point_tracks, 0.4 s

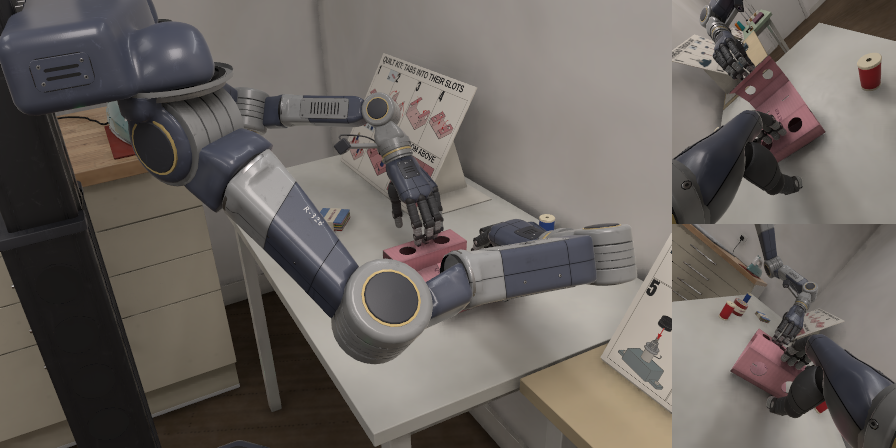R 245 78 975, -10 60 79, -40 -76 52, 60, tips 15 9 124, 21 84 125, 4 85 125, -12 85 122, -27 84 111. L 143 12 1213, 11 89 45, -39 -38 84, 69, tips 15 -5 124, 21 -89 125, 4 -89 126, -13 -89 122, -27 -91 109. Base. Camera 1391, -10 -88 -46
0: (518.1, 227.6, 0.879)
1: (506.2, 294.1, 0.954)
2: (479.0, 253.1, 0.995)
3: (0.015, 0.009, 0.124)
4: (0.021, 0.084, 0.125)
5: (0.004, 0.085, 0.125)
6: (-0.012, 0.085, 0.122)
7: (-0.027, 0.084, 0.111)
10: (404.8, 172.0, 1.159)
11: (397.5, 220.5, 1.250)
12: (420.1, 238.2, 1.176)
13: (0.015, -0.005, 0.124)
14: (0.021, -0.089, 0.125)
15: (0.004, -0.089, 0.126)
16: (-0.013, -0.089, 0.122)
17: (-0.027, -0.091, 0.109)
base: (0.000, 0.000, 0.000)

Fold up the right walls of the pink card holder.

0: (501.6, 228.2, 0.919)
1: (491.3, 291.9, 0.994)
2: (465.9, 252.7, 1.035)
7: (-0.028, 0.087, 0.109)
10: (405.5, 176.2, 1.160)
11: (396.6, 223.2, 1.254)
12: (420.4, 243.0, 1.176)
13: (0.015, -0.004, 0.124)
15: (0.004, -0.098, 0.127)
17: (-0.028, -0.091, 0.109)
